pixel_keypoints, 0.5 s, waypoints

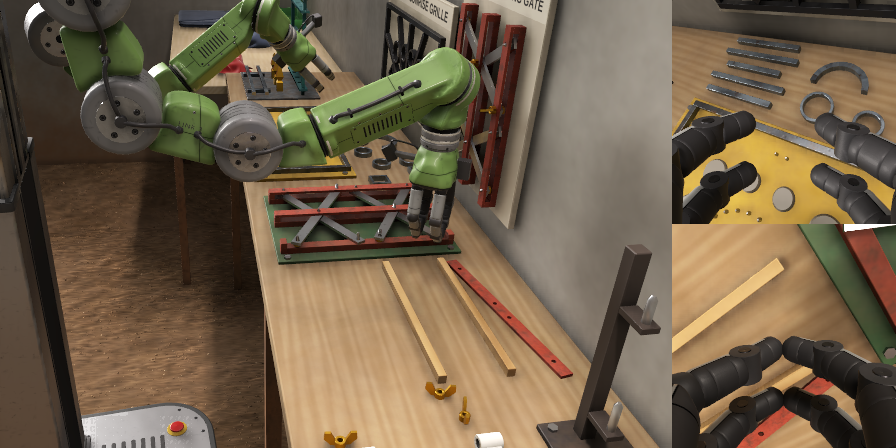R 152 11 1085, -5 89 46, 39 -41 83, 0, tips 18 -8 146, 18 7 145, -18 6 146, -18 -8 146. L -42 -346 1527, 44 31 84, 54 66 -52, 36, tips 18 26 147, 18 -26 147, -18 -26 147, -18 26 146. Base. Camera 1447, 5 -88 -46

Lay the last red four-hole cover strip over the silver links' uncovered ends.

R643440460620552452643534472t500480501i500521502m500522501r500480501 L456236500489287499474266501i500500500m500500500r500499500 B500500500
